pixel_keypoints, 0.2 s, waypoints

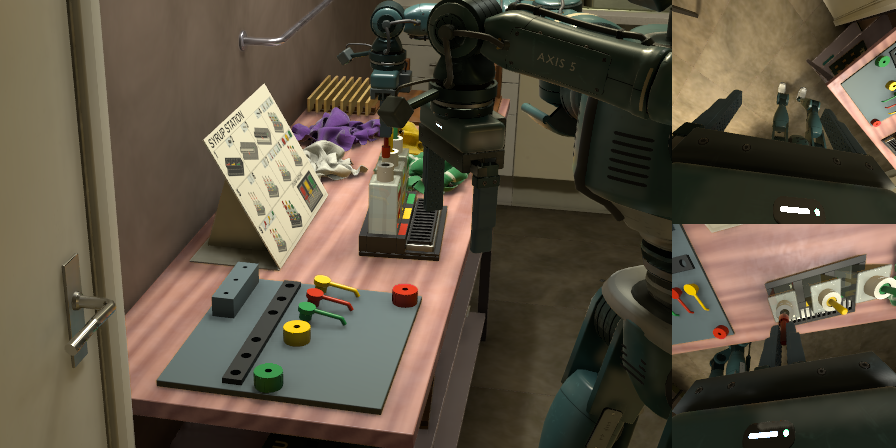R 95 -179 2070, 0 92 39, 18 -38 91, 9. L 128 -5 1166, 0 92 39, -33 -37 87, 110. Base. Camera 884, 0 -92 -39

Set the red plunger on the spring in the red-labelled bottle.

R550265500548360502550354499 L624330500 B500500500
